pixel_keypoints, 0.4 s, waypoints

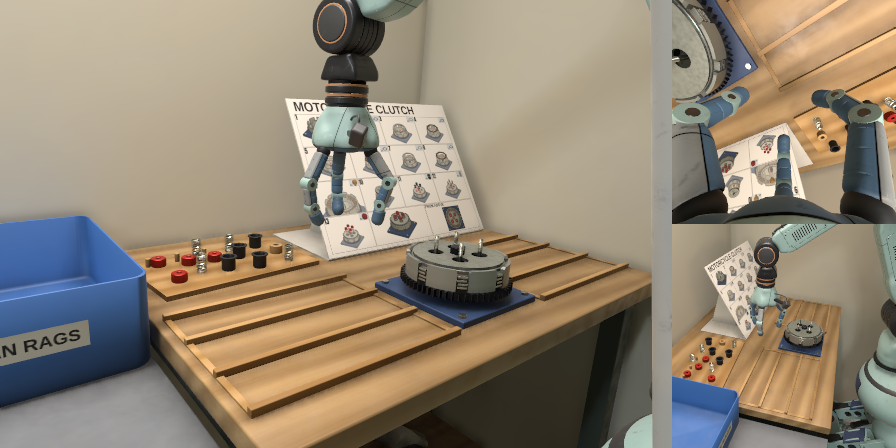R 10 -18 699, -3 97 24, -93 -11 34, 76, tips 0 -52 147, 38 22 147, -37 21 147. Base. Camera 258, 4 -97 -24

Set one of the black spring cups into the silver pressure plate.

R443369537462491551422486522t500517500i486492500m513493500 B500500500
